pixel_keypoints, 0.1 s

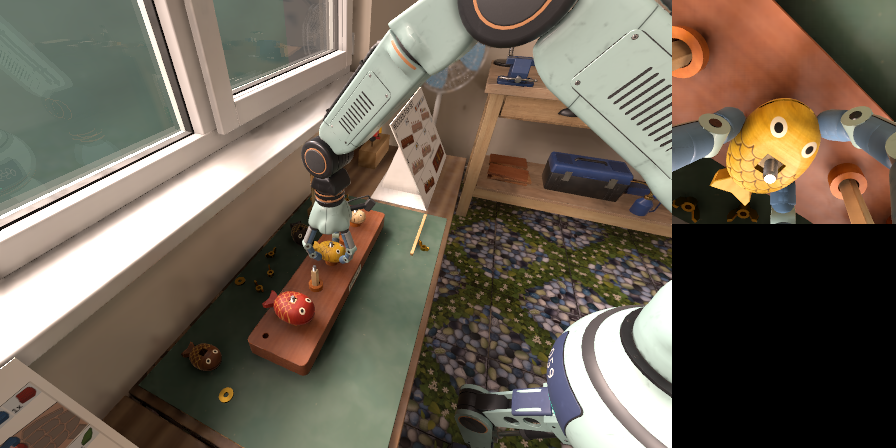R -9 66 719, 2 78 63, -21 62 -76, 51, tips 0 -36 147, 28 15 146, -28 16 146. Base. Camera 592, -1 -78 -63

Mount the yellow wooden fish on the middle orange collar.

R494480501498524505492558497t500498500i502501500m498501500
